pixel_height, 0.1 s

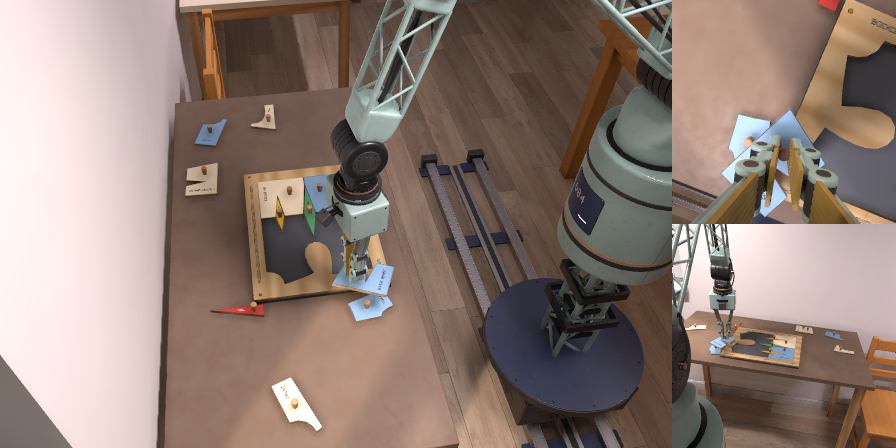R 41 1037 818, 0 100 -1, -40 1 92, 12. Camera 1123, 0 74 68, 100 0 0

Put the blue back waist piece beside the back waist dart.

R345250086502486500495
